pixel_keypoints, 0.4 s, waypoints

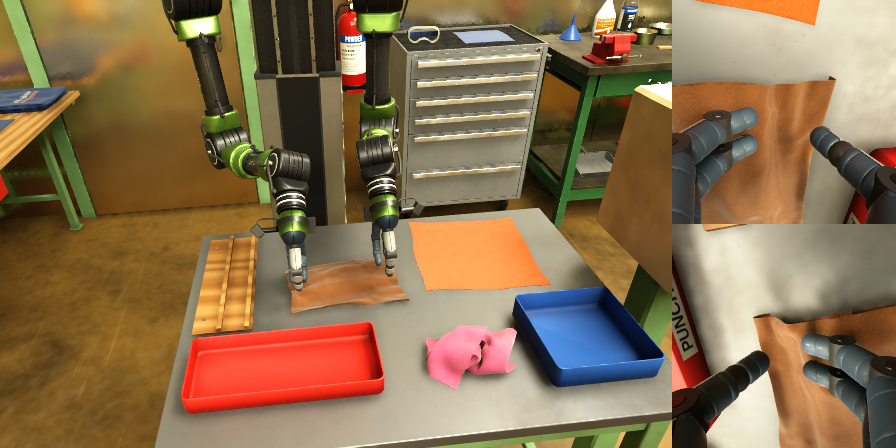R -78 117 1034, 7 95 30, -8 -29 95, 24, tips 0 -19 144, 12 21 145, -12 21 145. L 108 84 1064, 7 94 32, 12 31 -94, 39, tips 0 29 146, 12 -28 147, -12 -28 147. Base. Camera 1560, -4 -84 -54

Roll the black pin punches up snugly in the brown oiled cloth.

R460517487466604487466595480t500505499i500494500m500494500 L547477500552564503546550497t500498499i500501500m500501501 B500500500
